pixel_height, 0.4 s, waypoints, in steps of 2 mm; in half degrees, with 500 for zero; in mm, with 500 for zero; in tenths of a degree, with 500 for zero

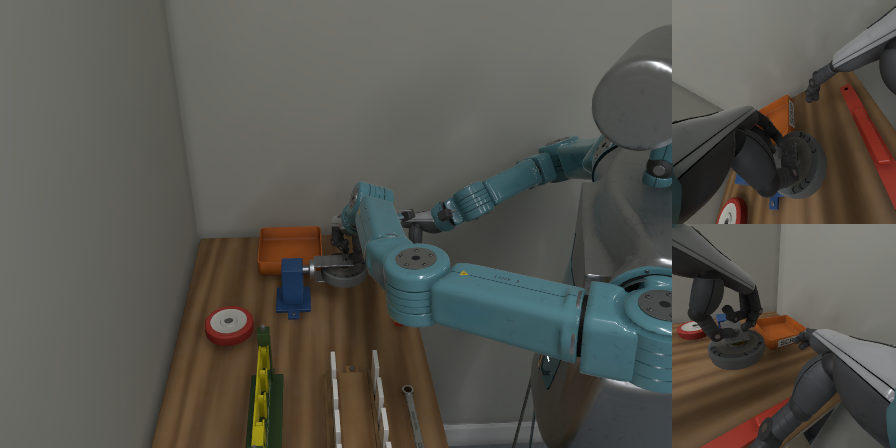R 118 785 1085, -46 80 -38, -68 -5 73, 96, tips 15 -36 107, 21 130 107, 4 130 108. L 26 754 1044, -1 100 0, 48 0 -88, 4, tips 17 -33 106, 19 -61 108, 7 -43 73. Base. Camera 1745, 0 54 84, 100 0 0

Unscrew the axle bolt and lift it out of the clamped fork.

R388258480500499500500t499500500i500500501m500499500 L348259492500500499499t500500500i500500500m500500500 B500500500
